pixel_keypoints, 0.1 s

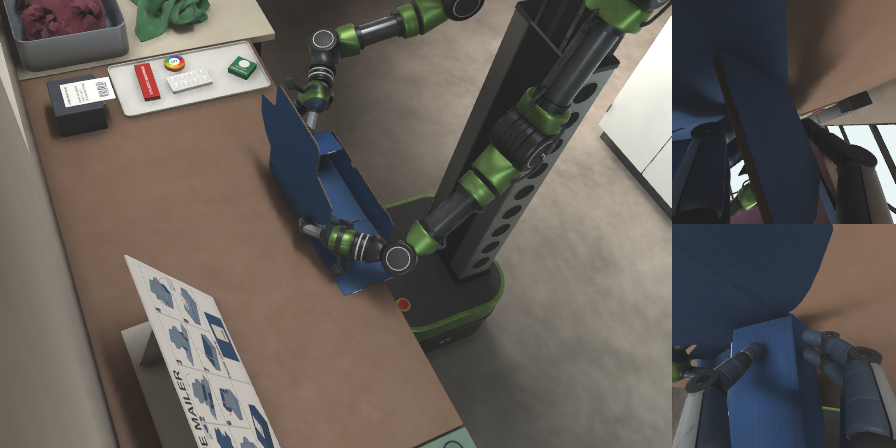R -108 -199 1520, -51 85 17, -46 -43 78, 43, tips 0 -32 146, 12 28 146, -12 29 147. L -52 -4 1463, -57 -33 75, -79 -3 -62, 33, tips 0 26 146, 12 -24 147, -12 -24 147. Base. Camera 1223, 14 -57 -81

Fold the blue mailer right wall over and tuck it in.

R480324510457394518448380511t500506499i500496500m500495500 L508525507467498505488499508t500495499i500482503m500500500 B500500500
